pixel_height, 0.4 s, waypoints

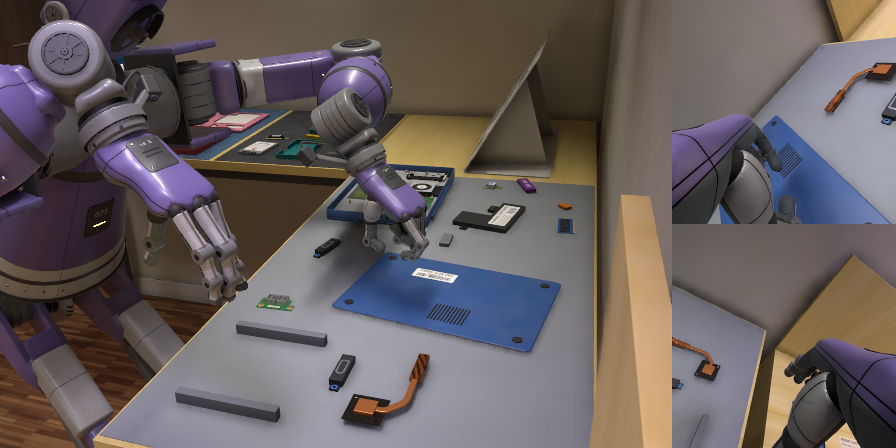R -159 293 589, 0 100 0, 82 0 -58, 96, tips 15 -12 123, 21 106 124, 4 106 125, -13 107 122. L 64 440 885, 0 100 1, -75 -1 66, 18, tips 17 -24 106, 17 -69 107, 6 -43 73, -10 -41 65. Base. Camera 514, -2 39 92, 100 5 0

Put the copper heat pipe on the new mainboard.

R190269220500500500500 L385302066499560500503t499502500i500497501m500500501 B500500500
